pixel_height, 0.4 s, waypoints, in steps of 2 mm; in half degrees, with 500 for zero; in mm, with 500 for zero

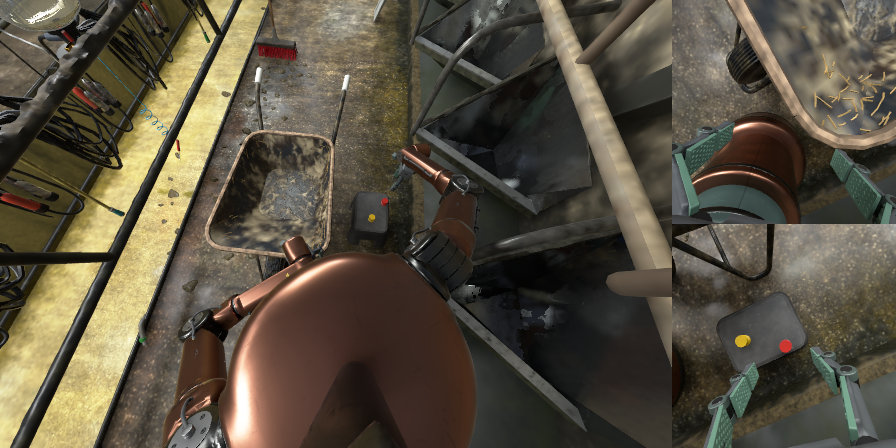R 327 1076 672, -17 98 5, 29 0 96, 84. L -129 975 185, 0 100 0, 78 0 62, 138. Camera 1570, 0 93 36, 100 0 0

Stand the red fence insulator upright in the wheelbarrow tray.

R390190195500500500500 L305264298
